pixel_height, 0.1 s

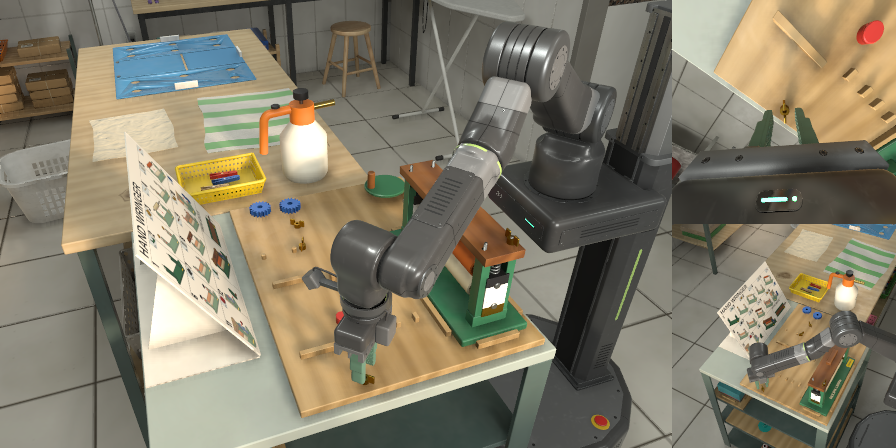R 28 689 601, 0 100 0, 44 0 90, 30. Base. Camera 741, -1 57 82, 100 2 0

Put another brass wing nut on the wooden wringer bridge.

R364369044500504500500 B500500500
